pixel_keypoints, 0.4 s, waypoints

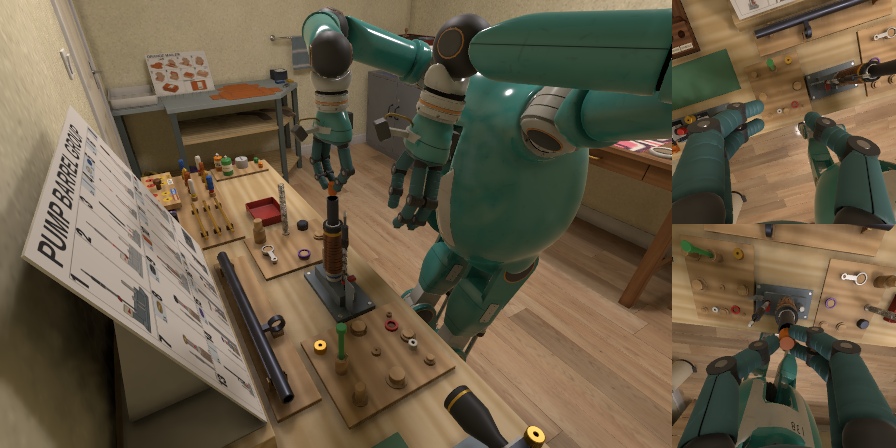R -5 -84 722, 1 85 53, -62 -41 67, 9, tips 0 -13 144, 12 13 146, -12 14 146. L 100 -23 558, -24 84 49, -15 -53 83, 45, tips 0 32 146, 12 -30 147, -12 -30 146. Base. Camera 617, -1 -84 -54

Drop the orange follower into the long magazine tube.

R495351502500441506493436498t500508496i500493498m500492497 L591367500557461503570494496t500500500i500500500m500500500 B500500500
